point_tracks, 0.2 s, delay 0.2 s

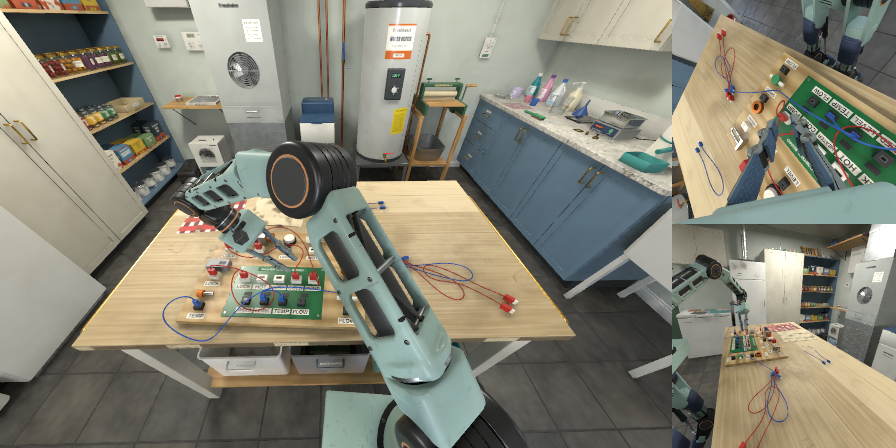R -142 106 644, 62 59 51, -50 80 -32, 25. Base. Camera 674, 0 -74 -68
0: (251.7, 236.6, 0.582)
1: (290.0, 253.4, 0.651)
2: (281.1, 266.8, 0.636)
base: (0.000, 0.000, 0.000)

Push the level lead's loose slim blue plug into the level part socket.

0: (286.5, 228.0, 0.602)
1: (320.8, 245.9, 0.667)
2: (310.2, 256.4, 0.668)
